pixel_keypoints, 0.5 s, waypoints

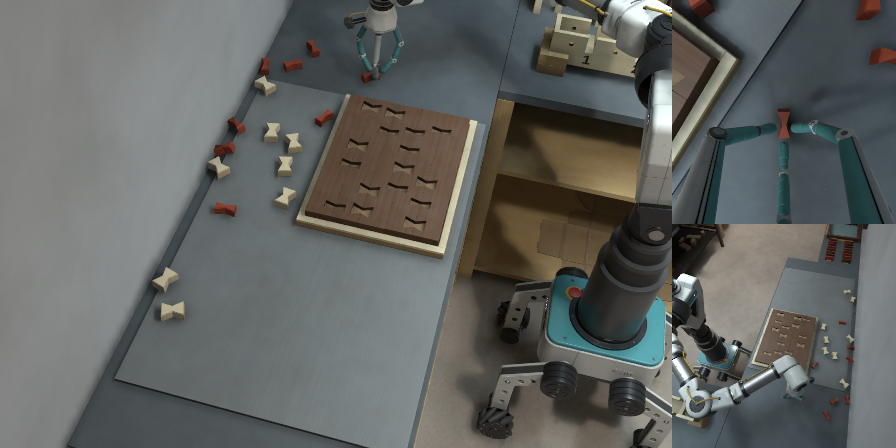R 101 -383 2163, -2 63 78, 14 -77 62, 26, tips 0 -20 199, 17 9 199, -16 9 199. Base. Camera 2259, 2 -63 -78

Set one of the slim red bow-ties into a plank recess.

R542216502538277506539270498t500506499i492496500m507495499 B500500500
